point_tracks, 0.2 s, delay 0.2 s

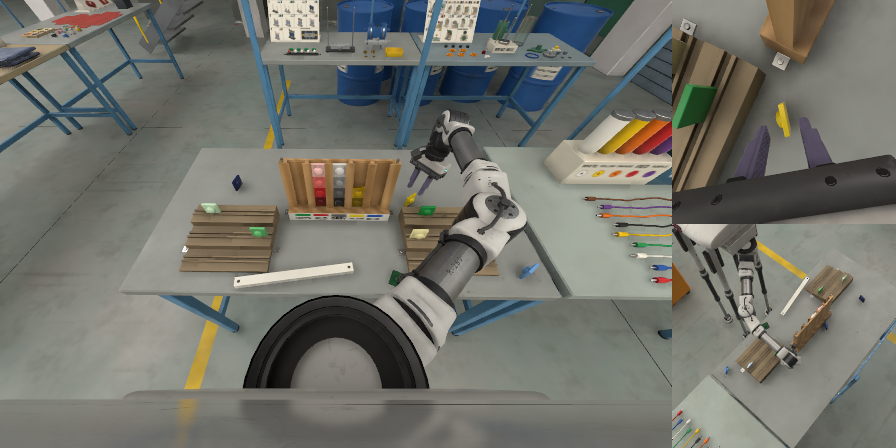R 280 -127 782, -21 69 69, -62 -64 45, 36. Base. Head 0 54. Camera 644, 0 -58 -81
0: (432.6, 155.9, 0.699)
1: (421.4, 191.4, 0.769)
2: (408.9, 182.3, 0.795)
base: (0.000, 0.000, 0.000)
head: (0.001, 0.950)

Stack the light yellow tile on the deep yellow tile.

0: (429.9, 162.5, 0.719)
1: (419.2, 196.4, 0.790)
2: (407.2, 187.3, 0.815)
